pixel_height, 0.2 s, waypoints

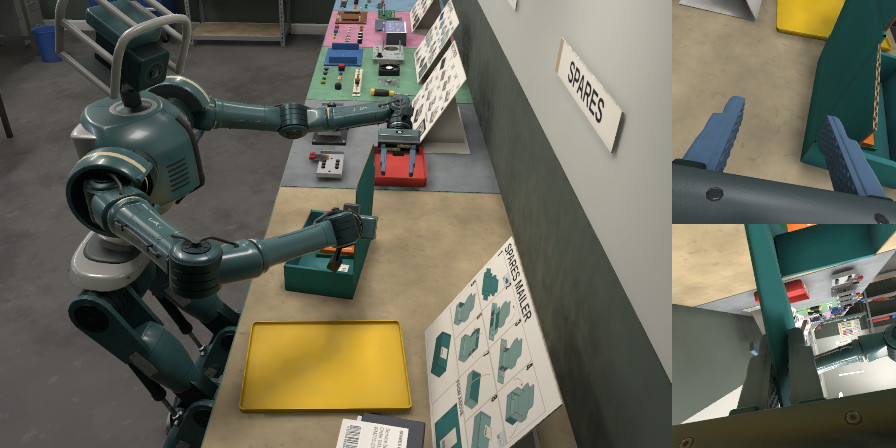R 45 755 1183, 18 47 87, -98 -1 20, 9. L 157 756 1434, -10 47 -88, -99 0 11, 60. Base. Camera 944, 0 54 84, 100 0 0

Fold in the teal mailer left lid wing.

R356222185500501500491 L390169187500499500500 B500500500
